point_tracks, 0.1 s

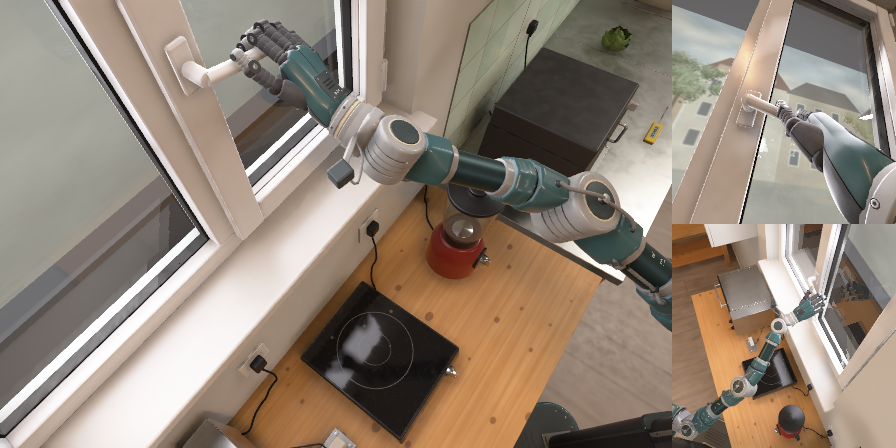R -123 -196 594, -89 -11 45, -18 -81 -56, 0, tips 66 96 78, 23 81 105, 5 85 111, -14 81 106, -32 69 91. Camera 1248, -5 -51 -86
0: (321.9, 78.0, 0.539)
1: (248.5, 88.7, 0.599)
2: (244.2, 74.4, 0.588)
3: (0.066, 0.096, 0.078)
4: (0.023, 0.081, 0.105)
5: (0.005, 0.085, 0.111)
6: (-0.014, 0.081, 0.106)
7: (-0.032, 0.069, 0.091)

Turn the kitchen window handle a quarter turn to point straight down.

0: (310.8, 97.2, 0.560)
1: (238.8, 110.0, 0.616)
2: (235.3, 95.9, 0.608)
3: (0.064, 0.090, 0.087)
4: (0.023, 0.080, 0.104)
5: (0.005, 0.084, 0.112)
6: (-0.013, 0.076, 0.106)
